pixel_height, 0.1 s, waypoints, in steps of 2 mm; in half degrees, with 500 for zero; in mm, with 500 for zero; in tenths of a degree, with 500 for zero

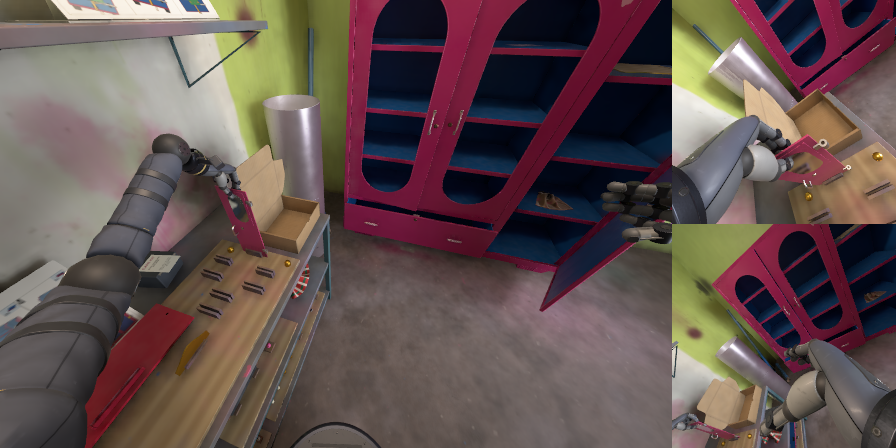R 375 183 224, -77 33 54, 59 4 81, 96, tips 15 -12 123, 21 106 124, 4 106 125, -13 107 122, -28 104 102. L -336 423 600, 1 100 1, -31 2 -95, 0, tips 15 -41 124, 24 -55 125, 6 -56 125, -10 -41 61, -21 -40 55. Base. Camera 1569, 0 68 73, 100 0 0

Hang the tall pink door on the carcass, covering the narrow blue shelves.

R627209693t500500500 L231192575t503481492i498510496m500509496r500500497l501499498 B500500500
